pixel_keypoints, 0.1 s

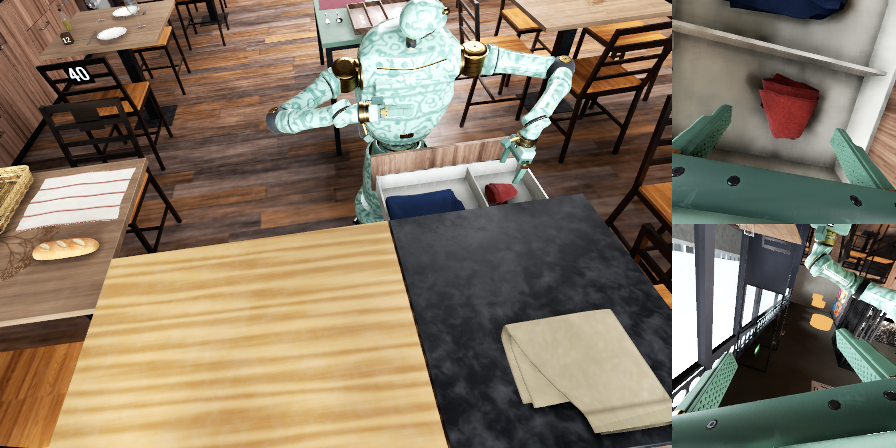R 225 -355 1260, 99 -2 -15, 13 -36 93, 110. L 642 -200 1504, -11 68 72, -10 -73 68, 110. Base. Camera 1780, -9 -67 -74

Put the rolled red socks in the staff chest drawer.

R533332500572331500570325500 L691368488670394489684426487 B500500500
